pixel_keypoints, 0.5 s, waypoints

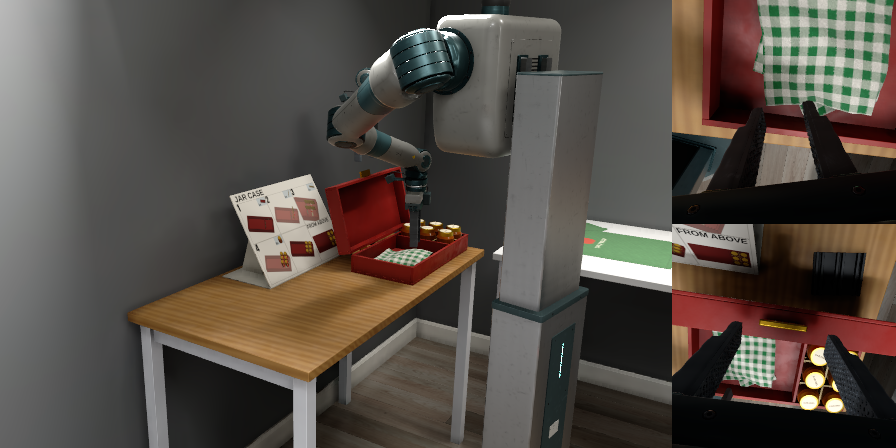R 101 -232 2218, -1 96 26, 54 -22 81, 87. L 248 53 2042, 2 95 30, 26 -29 92, 40. Base. Camera 700, 1 -96 -26

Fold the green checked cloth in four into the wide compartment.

R529345500520401500536395500 L575477497572525498580533504 B500499500
